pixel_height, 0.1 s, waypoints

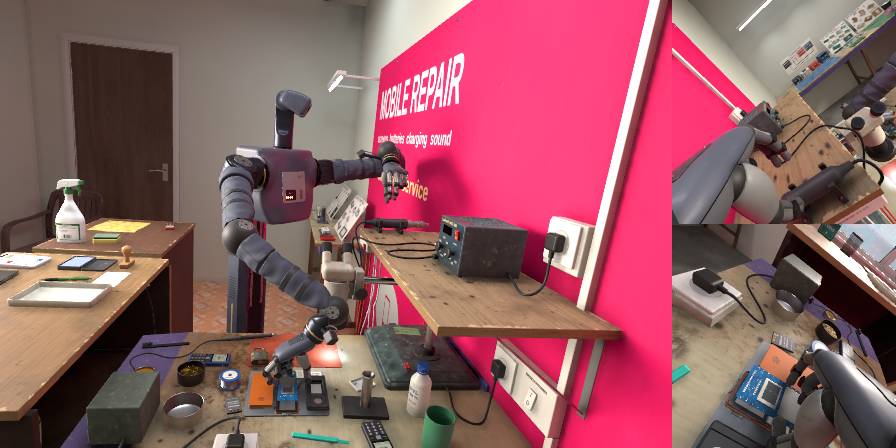R -68 598 823, 1 100 -8, -99 0 -13, 26, tips 16 19 107, 17 75 108, 7 45 63, -10 43 56, -22 42 51. L 192 160 1230, 4 94 -34, -9 34 94, 46, tips 15 -16 124, 24 -77 126, 6 -77 125, -10 -40 66, -21 -39 59. Base. Camera 630, 2 21 98, 100 -9 0

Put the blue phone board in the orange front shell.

R287390022500500500485t500509497i502489496m500500500r500499500l501499500 L389197469500500501499t500500500i501500500m500500500r500500500l500500499 B500500500
